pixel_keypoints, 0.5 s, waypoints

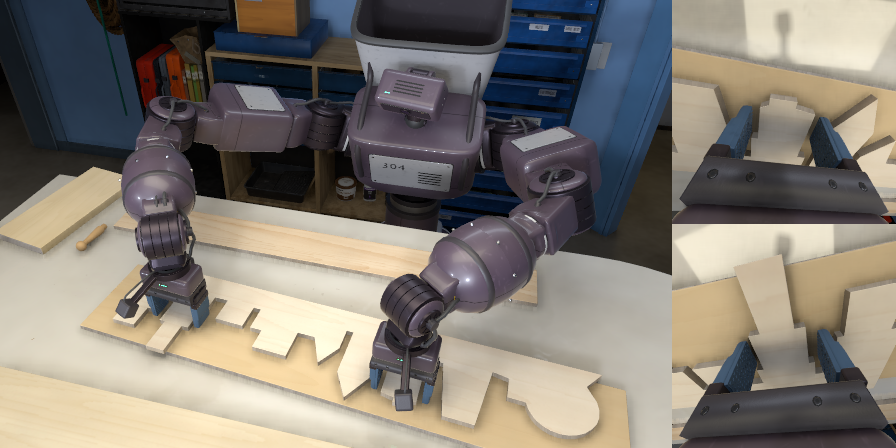R -283 156 998, -1 79 61, -94 -21 26, 76. L 105 251 871, 0 79 61, -94 -20 26, 72. Camera 1746, 0 -80 -61

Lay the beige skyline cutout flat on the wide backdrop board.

R331498471372588471315567475 L576596466534666473605694466
